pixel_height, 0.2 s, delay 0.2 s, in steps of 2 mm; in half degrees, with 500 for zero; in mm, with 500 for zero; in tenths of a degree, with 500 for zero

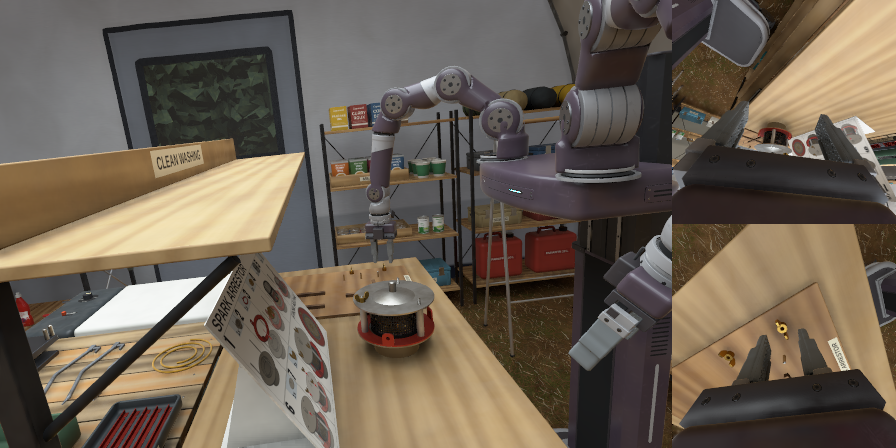R 112 436 1253, 0 100 -1, 95 0 -32, 40. L 320 303 466, -26 87 41, -84 1 -54, 94. Base. Camera 1271, -2 23 97, 99 10 0

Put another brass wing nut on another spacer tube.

R383257416501498500500 L605339484 B500500500
